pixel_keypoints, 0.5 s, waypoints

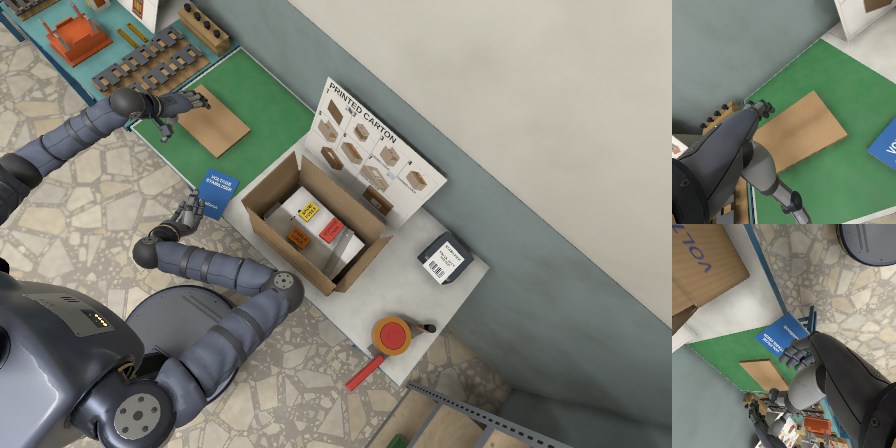R -375 -68 986, 21 -90 40, -15 37 92, 42, tips 15 18 124, 21 75 125, 4 75 125, -12 76 122, -28 78 109. L -447 -298 1091, -12 29 95, -65 70 -30, 96, tips 15 36 106, 21 -129 107, 4 -130 109, -13 -131 104, -31 -125 83. Base. Camera 1969, 13 -28 -95

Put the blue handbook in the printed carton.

R349551602361489598365500593t500500500m500499500r500500500l500500500 L362299574357351568385319565t500500500i500500500m500500499l500500500 B500500500
